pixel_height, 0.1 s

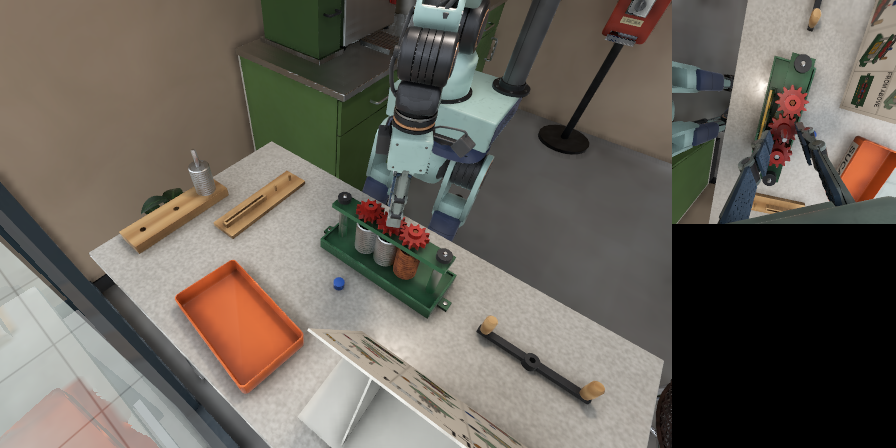R 124 480 475, 0 100 0, -15 0 -99, 42. Base. Camera 671, 2 75 67, 100 -2 0

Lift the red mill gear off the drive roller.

R393213173500500500500
